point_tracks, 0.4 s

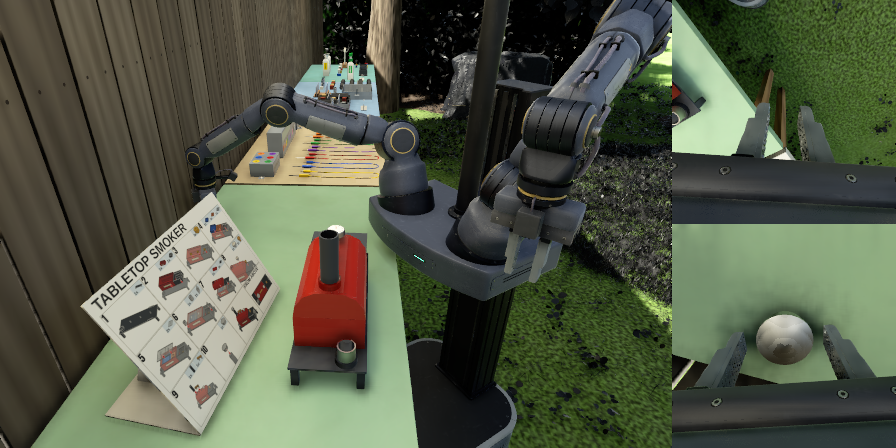R -405 -12 1374, 1 88 48, 37 45 -82, 72. L 289 69 652, 1 88 48, 77 30 -56, 26. Base. Camera 675, -1 -88 -48
0: (204.9, 185.3, 1.316)
1: (209.1, 213.2, 1.412)
2: (212.6, 225.5, 1.337)
10: (539.2, 197.4, 0.594)
11: (537.3, 273.3, 0.639)
12: (506.9, 262.6, 0.664)
base: (0.000, 0.000, 0.000)

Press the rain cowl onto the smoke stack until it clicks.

0: (205.1, 187.5, 1.319)
1: (209.2, 215.2, 1.414)
2: (212.7, 227.6, 1.339)
10: (539.3, 197.5, 0.594)
11: (537.4, 273.4, 0.639)
12: (507.0, 262.6, 0.664)
